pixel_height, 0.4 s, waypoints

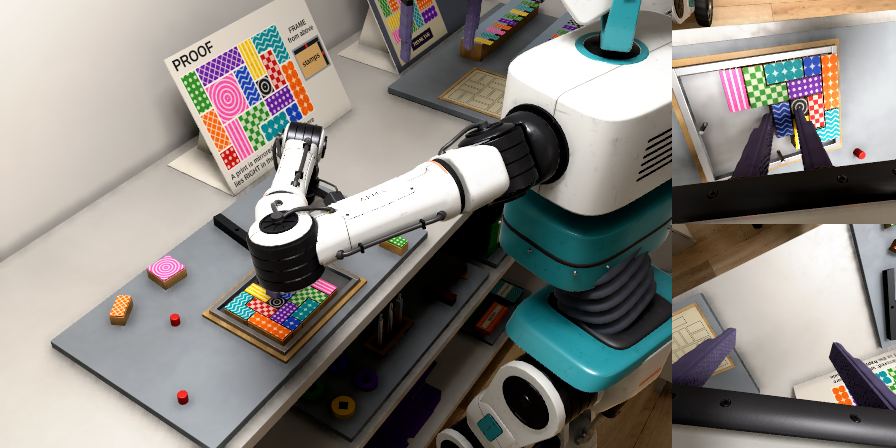R 196 729 1432, -1 100 1, -92 -1 -38, 128. L -96 936 978, -17 96 -23, -56 -29 -78, 29. Base. Camera 992, 0 63 77, 100 0 0

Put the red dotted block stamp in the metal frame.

L280283060502500499500 B500500500
